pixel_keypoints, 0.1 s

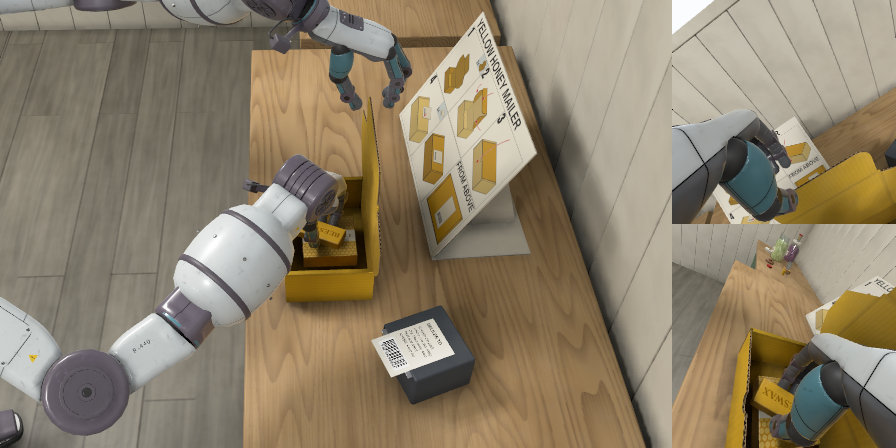R -29 7 1543, -2 67 74, 39 -68 62, 36, tips 21 27 154, 29 84 155, 6 84 154. L 60 -206 1343, 16 66 74, -99 15 8, 32, tips 21 -30 153, 30 -83 155, 6 -84 155. Base. Camera 1197, 2 -68 -74

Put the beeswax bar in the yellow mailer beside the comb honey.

R484436500477520499491487501t500500500i500501500m500501500 L525219500522313500549307500t500495500i500503500m500503500 B500500500
